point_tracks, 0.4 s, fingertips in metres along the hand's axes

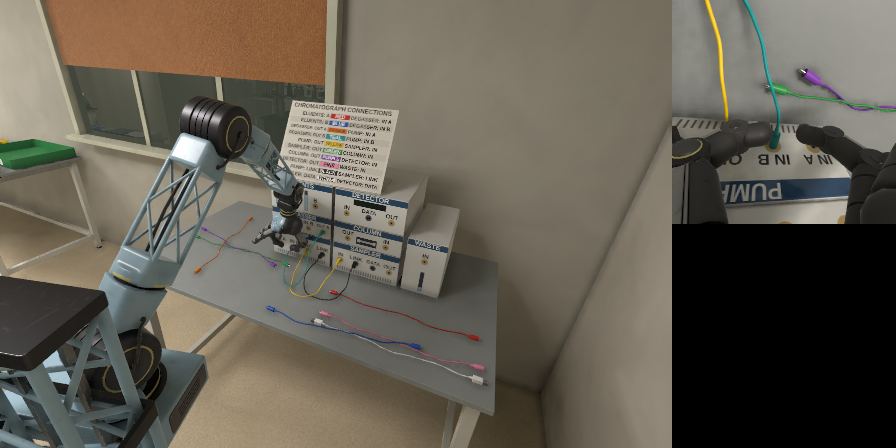R -198 95 1342, -12 76 63, -95 -28 16, 24, tips 0 -25 157, 30 124 157, 0 23 160, -30 125 157. Base. Camera 774, 4 -89 -45
0: (286.6, 223.8, 1.266)
1: (290.9, 248.2, 1.339)
2: (280.8, 245.0, 1.346)
3 thumb: (0.000, -0.025, 0.157)
4 index: (0.030, 0.124, 0.157)
5 middle: (0.000, 0.023, 0.160)
6 ring: (-0.030, 0.125, 0.157)
base: (0.000, 0.000, 0.000)

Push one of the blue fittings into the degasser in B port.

0: (275.8, 222.0, 1.189)
1: (282.1, 248.3, 1.259)
2: (272.8, 243.7, 1.275)
3 thumb: (0.000, -0.024, 0.157)
